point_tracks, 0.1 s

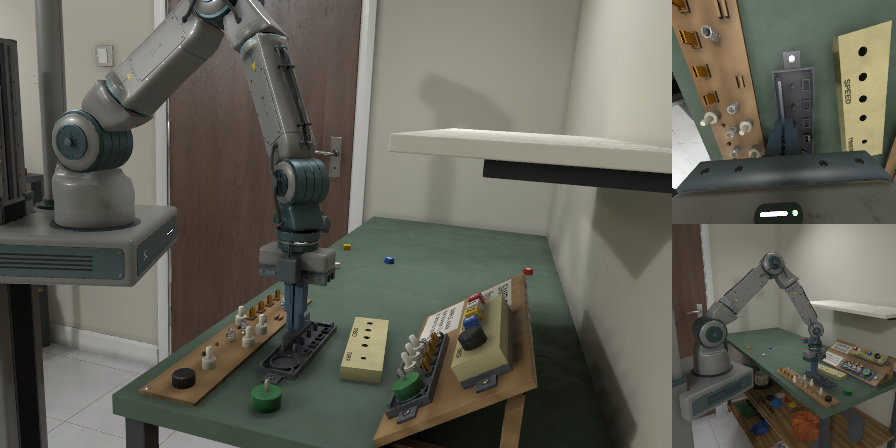R -65 155 844, -5 98 20, 95 11 -30, 2. Base. Camera 1164, 6 -98 -20
0: (297.0, 247.3, 0.820)
1: (287.8, 319.1, 0.847)
2: (300.6, 321.4, 0.840)
base: (0.000, 0.000, 0.000)

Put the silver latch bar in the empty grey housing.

0: (297.5, 250.9, 0.821)
1: (288.6, 322.6, 0.848)
2: (300.2, 324.8, 0.842)
base: (0.000, 0.000, -0.001)
